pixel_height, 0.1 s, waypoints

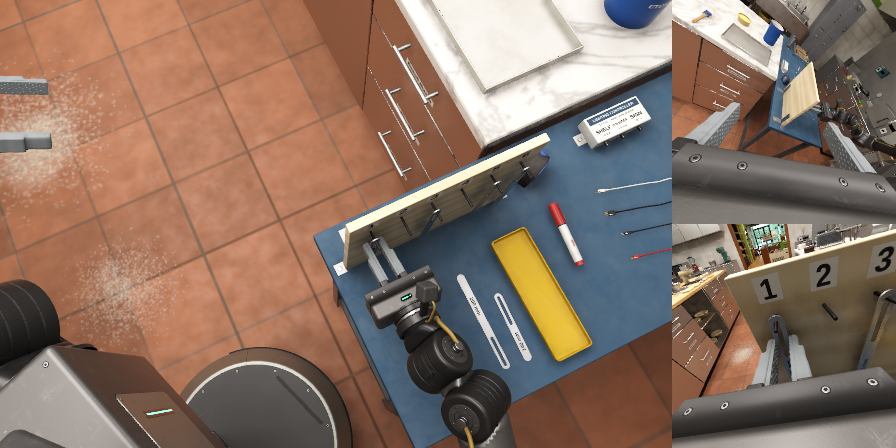R 64 905 208, -41 26 87, 90 0 43, 15. L -388 678 338, 90 39 19, 35 -41 -84, 110. Base. Camera 1122, 0 96 26, 100 0 0

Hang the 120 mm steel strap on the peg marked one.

R374247217500500500519 L039112443 B500500501
